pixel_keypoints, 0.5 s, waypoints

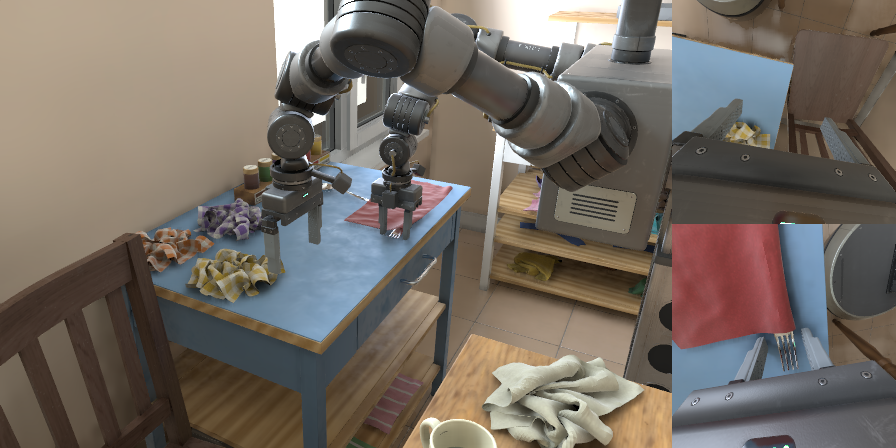R 140 18 1393, 0 90 43, 87 21 -45, 48. L -69 45 991, 1 90 43, -51 37 -78, 110. Base. Camera 1385, -1 -90 -43

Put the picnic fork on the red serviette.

R559441500 L456440500 B500500500
